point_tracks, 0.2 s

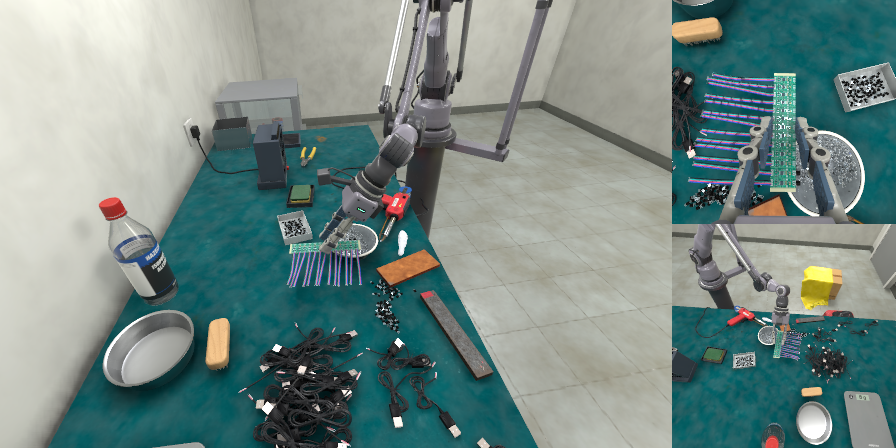R -18 33 668, -53 69 50, -4 -60 80, 29. Camera 1282, -4 -79 -61
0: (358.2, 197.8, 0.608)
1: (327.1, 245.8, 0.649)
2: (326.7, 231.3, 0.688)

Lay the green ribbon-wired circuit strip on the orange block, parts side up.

0: (383.9, 193.9, 0.615)
1: (353.4, 243.4, 0.651)
2: (349.4, 230.2, 0.687)
